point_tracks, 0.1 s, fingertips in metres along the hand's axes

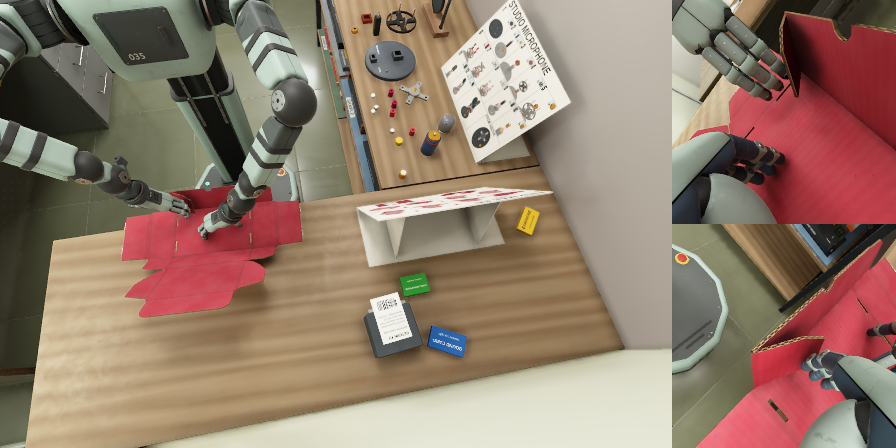R -511 -43 969, -43 38 82, 90 7 44, 81, tips 13 -32 89, 17 109 90, 3 111 91, -11 111 87. L -341 12 1000, -3 38 92, 98 -18 11, 81, tips 13 11 103, 18 -89 104, 3 -90 105, -11 -90 102. Base. Camera 1754, 2 -36 -93
0: (159.1, 189.5, 0.871)
1: (139.3, 206.9, 0.947)
2: (178.4, 209.8, 0.991)
3 thumb: (0.013, -0.032, 0.089)
4 index: (0.017, 0.109, 0.090)
5 middle: (0.003, 0.111, 0.091)
6 ring: (-0.011, 0.111, 0.087)
10: (208.5, 210.2, 0.889)
11: (238.3, 223.8, 1.005)
12: (204.3, 230.0, 0.994)
13 thumb: (0.013, 0.011, 0.103)
14 index: (0.018, -0.089, 0.104)
15 middle: (0.003, -0.090, 0.105)
16 ring: (-0.011, -0.090, 0.102)
base: (0.000, 0.000, 0.000)

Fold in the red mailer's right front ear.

0: (167.8, 187.0, 0.881)
1: (144.5, 203.6, 0.951)
2: (182.9, 207.6, 1.001)
4 index: (0.018, 0.110, 0.090)
6 ring: (-0.011, 0.111, 0.088)
10: (209.6, 210.9, 0.895)
11: (240.1, 223.6, 1.011)
12: (206.6, 230.1, 1.003)
14 index: (0.018, -0.088, 0.105)
15 middle: (0.003, -0.087, 0.107)
